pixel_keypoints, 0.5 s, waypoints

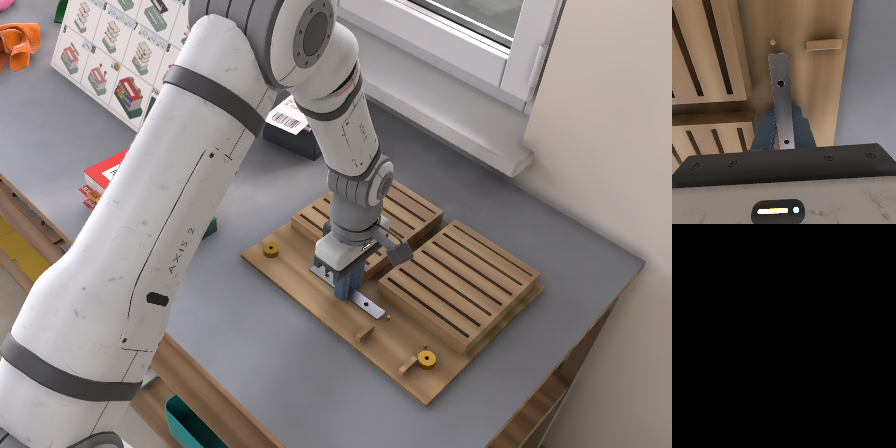R 17 95 1055, -6 71 70, -67 49 -56, 19. Camera 826, 6 -71 -70

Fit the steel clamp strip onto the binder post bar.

R502471482501552479492563489
